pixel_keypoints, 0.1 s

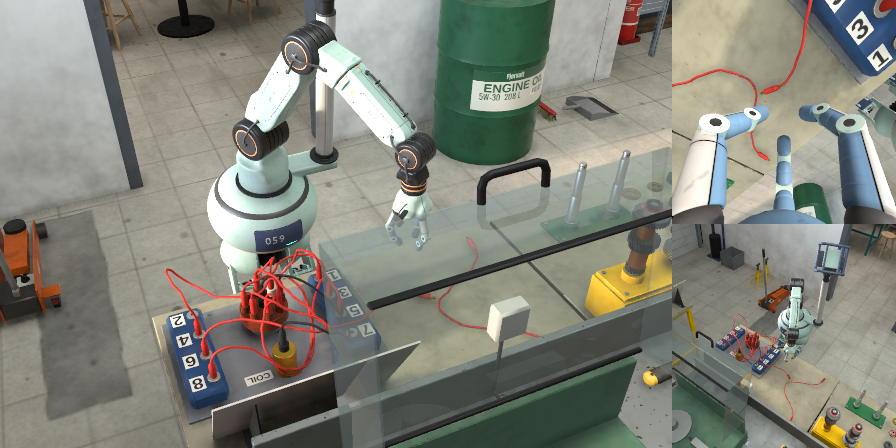R 186 39 1723, 2 80 60, -54 -49 68, 40, tips 0 -28 147, 24 14 147, -24 14 147. Base. Camera 1280, -3 -80 -60

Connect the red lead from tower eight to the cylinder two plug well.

R579468504582534505570518503t500503499i497498499m504498499
